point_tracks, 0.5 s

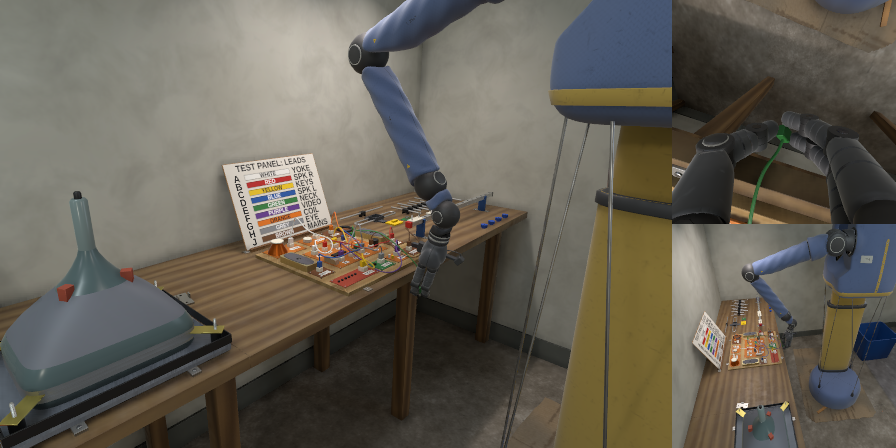R 267 199 1292, -13 85 51, -51 38 -77, 8, tips 0 -18 176, 15 6 176, -15 18 178. Base. Camera 1232, 0 -96 -29
0: (431.8, 256.1, 1.231)
1: (423.6, 285.6, 1.303)
2: (420.5, 290.2, 1.281)
3: (0.000, -0.018, 0.176)
4: (0.015, 0.006, 0.176)
5: (-0.015, 0.018, 0.178)
base: (0.000, 0.000, 0.000)

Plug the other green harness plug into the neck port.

0: (432.3, 257.8, 1.231)
1: (423.9, 288.0, 1.300)
2: (421.7, 291.3, 1.284)
3: (0.000, -0.012, 0.174)
4: (0.015, 0.004, 0.175)
5: (-0.015, 0.010, 0.175)
